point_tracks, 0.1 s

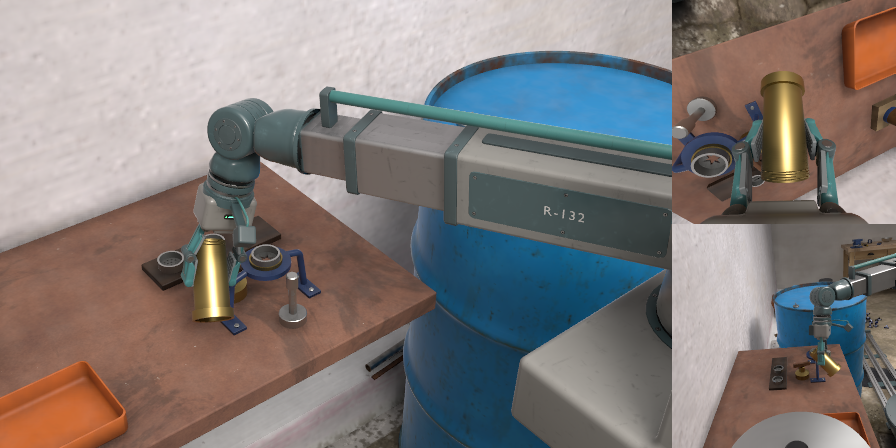R -178 71 1286, -25 85 45, -89 -2 -46, 49. Camera 929, 1 -81 -58
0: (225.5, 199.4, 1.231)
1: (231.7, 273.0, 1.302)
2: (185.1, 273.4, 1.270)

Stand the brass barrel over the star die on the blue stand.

0: (243.1, 186.7, 1.213)
1: (239.8, 250.0, 1.300)
2: (201.1, 253.2, 1.268)
